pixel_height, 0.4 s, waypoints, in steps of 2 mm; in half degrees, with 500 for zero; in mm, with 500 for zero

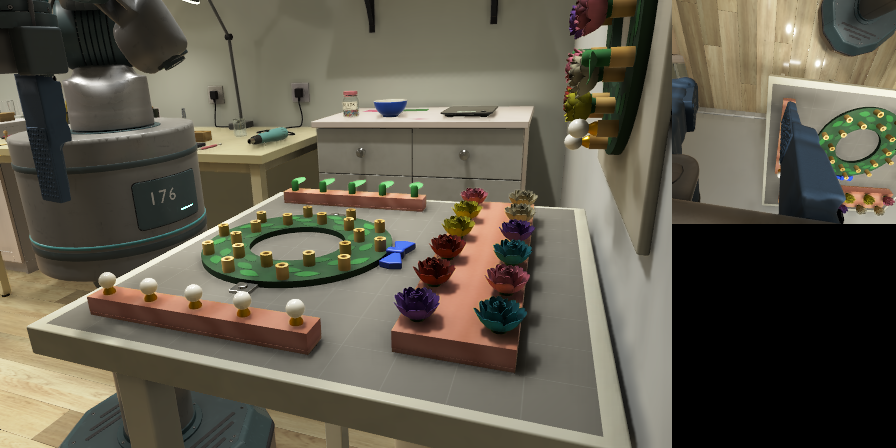R -266 99 447, 0 100 0, 53 0 85, 90. Camera 1024, -2 31 95, 100 5 0

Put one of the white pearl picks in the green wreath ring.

R107238436500500499446
